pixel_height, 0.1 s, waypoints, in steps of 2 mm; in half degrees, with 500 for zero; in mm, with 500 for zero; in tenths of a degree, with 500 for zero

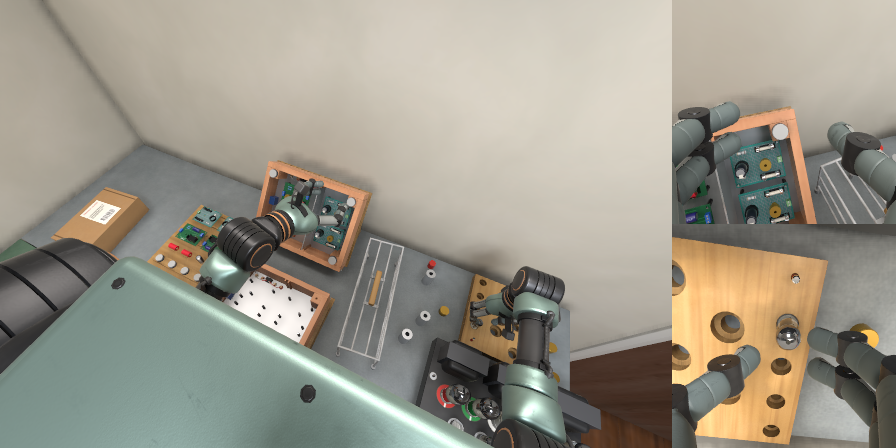R 415 782 211, 0 100 -1, -96 0 26, 31, tips 0 -25 145, 12 24 146, -12 24 146. L -15 488 402, 57 38 73, 76 10 -64, 59, tips 0 39 146, 12 -37 147, -12 -37 147. Base. Camera 1681, 0 83 56, 100 0 0

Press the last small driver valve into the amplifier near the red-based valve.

R480321434501500501501t500501499i500500500m500500500 L328197596500500500501t500500501i500500500m500500500 B500500500
